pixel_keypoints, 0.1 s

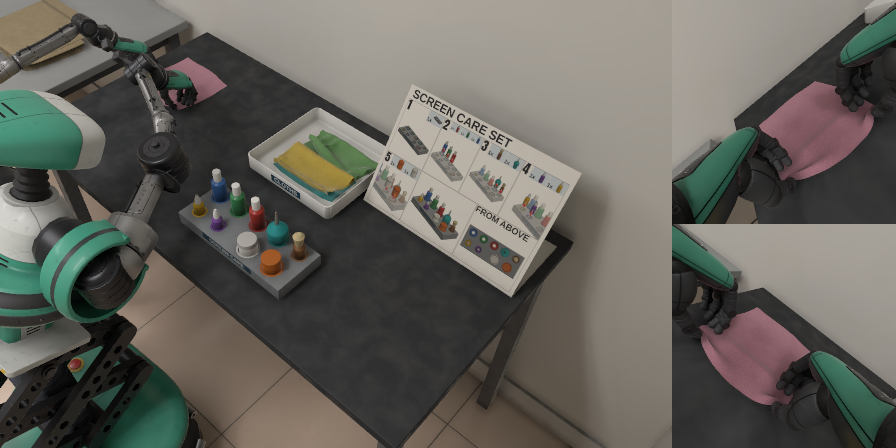R -446 -341 1773, -7 58 81, 57 -64 51, 16, tips 15 32 125, 21 63 126, 4 62 125, -12 63 121, -28 65 109. L -556 -428 1850, 9 71 69, -82 45 -35, 15, tips 15 -32 124, 21 -62 126, 4 -62 125, -13 -63 122, -27 -65 109. Base. Camera 1124, 1 -66 -75

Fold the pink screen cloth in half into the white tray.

R334268500335324499346311501t500499500i500500500m500500500r500500500l501500500 L297224500302284499316277501t500502500i500500500m500498501r500499500l500499500 B500500500
